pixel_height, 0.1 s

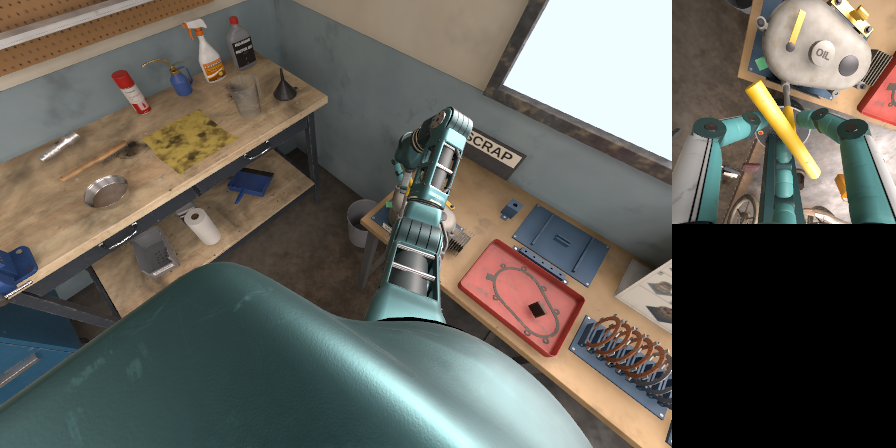R 206 615 509, 5 100 -4, 58 -6 -81, 32, tips 0 -26 152, 20 12 152, -20 12 152. Base. Camera 889, 0 86 52, 100 0 0

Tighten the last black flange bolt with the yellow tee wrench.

R406189243500500500491t500505500i496498500m504498500 B500500500
